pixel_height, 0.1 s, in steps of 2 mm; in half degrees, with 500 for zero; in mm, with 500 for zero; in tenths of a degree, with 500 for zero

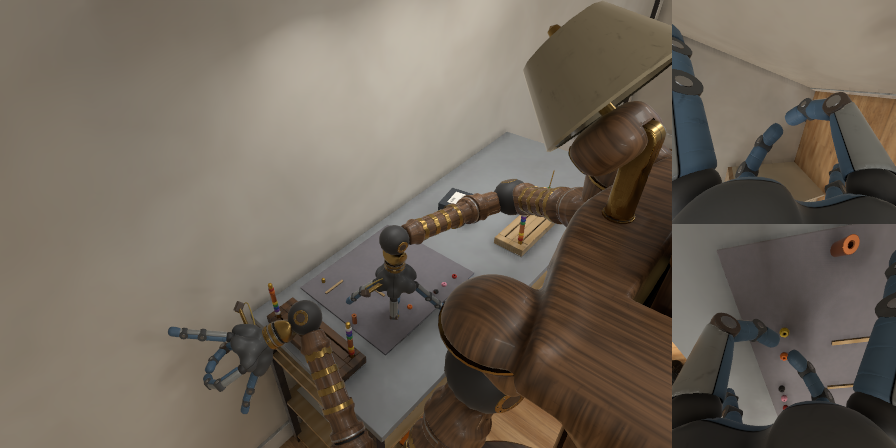R 75 1130 953, 0 100 0, 18 0 98, 24, tips 0 -22 162, 146 0 157, -1 21 163, -144 0 159. L -411 958 636, -89 36 -26, -16 28 95, 12, tips 0 16 163, 144 0 159, 0 -16 163, -143 0 160. Base. Camera 2023, -6 63 77, 100 10 0

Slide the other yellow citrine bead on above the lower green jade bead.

R395308444500500500499t500500500i499500500m500500500r497500497 L205375533500500500500t500500500i502500498m500500499r496500496 B500500500
